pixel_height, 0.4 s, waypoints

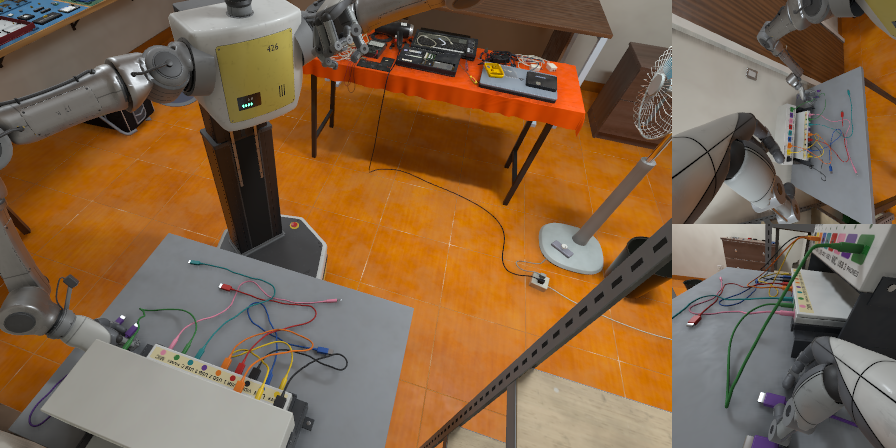R -481 916 398, 16 90 41, 82 11 -56, 12, tips 16 31 122, 18 71 124, 7 47 80, -11 43 71. L 34 355 725, 31 86 -40, 86 -8 50, 17, tips 16 -28 123, 17 -74 124, 7 -47 80, -11 -44 71. Base. Camera 923, 3 76 65, 100 -4 0

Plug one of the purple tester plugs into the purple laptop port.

R132336007499508499501t499500500i500500500r500500499 L344063568500500500501t500501500i500500500m500500500r500500500 B500500500
